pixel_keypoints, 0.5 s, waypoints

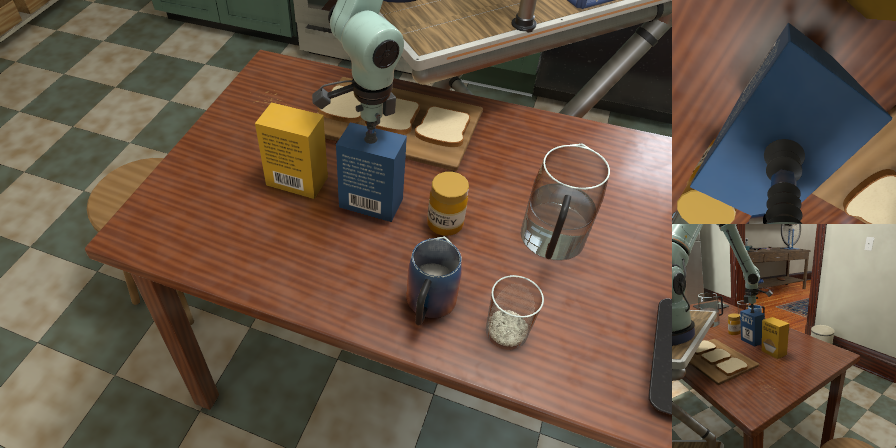R 65 -158 1139, 2 68 73, -43 -65 62, 0. Camera 924, -4 -66 -75

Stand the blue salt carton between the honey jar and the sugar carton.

R535291501541387490526360511
